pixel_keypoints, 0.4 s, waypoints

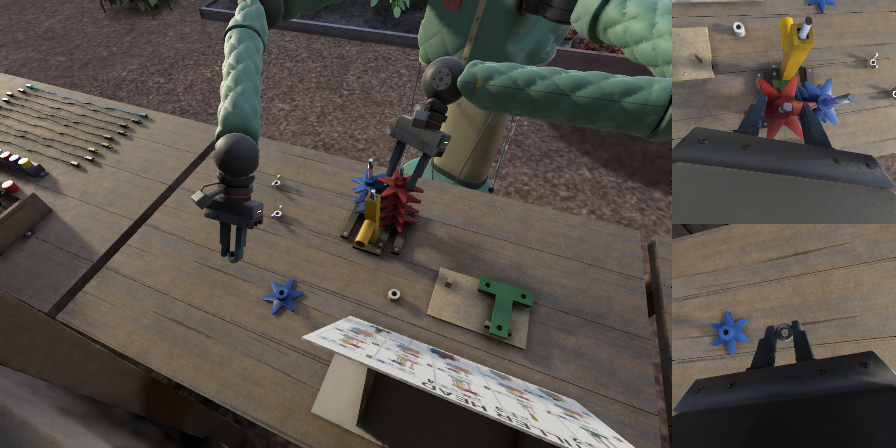R -223 61 754, -14 93 33, -94 -23 24, 23. L 143 -102 769, -33 85 42, -73 -51 45, 47. Camera 698, -6 -61 -79

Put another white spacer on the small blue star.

R451395488453480492445479483 L598323483562395484586415484
